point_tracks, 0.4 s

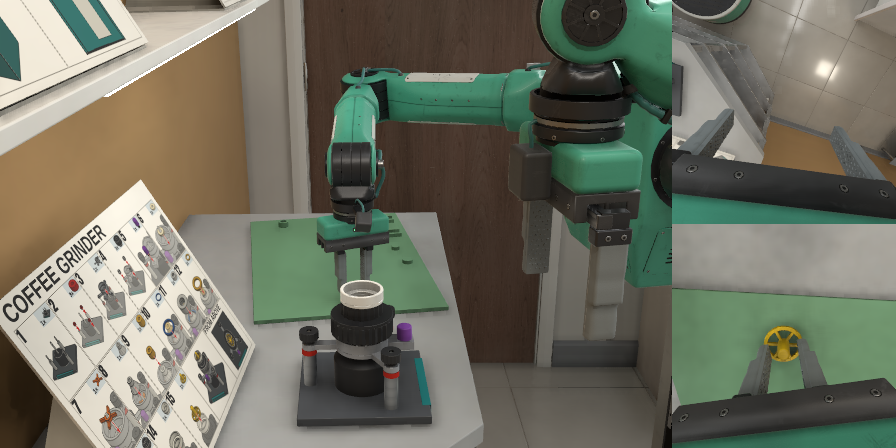R 30 101 1323, 2 94 34, -94 14 -31, 30. L 177 49 608, 3 94 34, 13 33 -93, 110. Camera 1457, -3 -94 -34
0: (351.6, 215.8, 1.282)
1: (366.6, 280.7, 1.331)
2: (338.7, 285.5, 1.315)
10: (576.0, 134.5, 0.568)
11: (601.8, 324.3, 0.548)
12: (533.0, 255.6, 0.669)

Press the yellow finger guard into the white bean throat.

0: (351.7, 215.5, 1.282)
1: (358.5, 281.9, 1.326)
2: (347.2, 283.8, 1.320)
10: (576.3, 133.9, 0.568)
11: (602.2, 323.7, 0.548)
12: (533.3, 255.1, 0.669)
